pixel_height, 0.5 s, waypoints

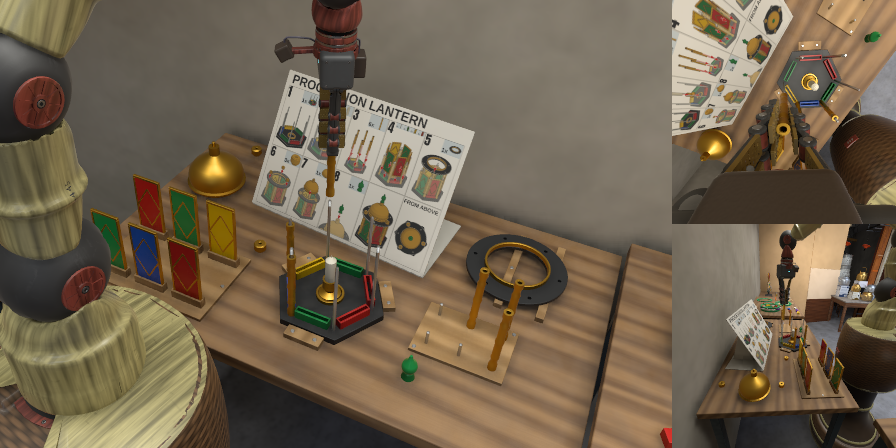R 20 626 954, 1 100 0, 7 0 -100, 13. Base. Camera 929, 3 65 76, 100 -4 0

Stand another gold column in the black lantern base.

R329194188500500500496 B500500500
